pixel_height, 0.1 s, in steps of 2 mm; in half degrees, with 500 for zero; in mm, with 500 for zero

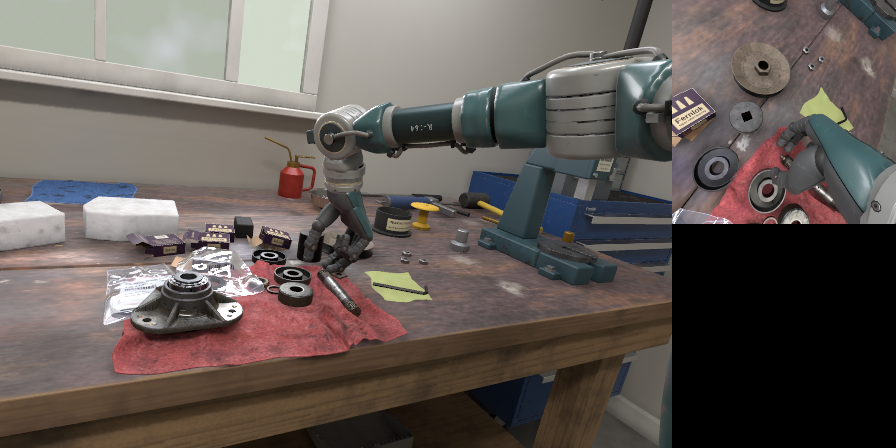R 11 256 702, -42 90 -10, 78 41 48, 31, tips 15 24 124, 24 70 125, 6 70 125, -10 40 66, -22 39 59. Camera 1147, 4 26 96, 99 -15 0

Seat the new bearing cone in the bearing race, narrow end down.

R319261443500500500501t500499500i500500500m500500500l500500500
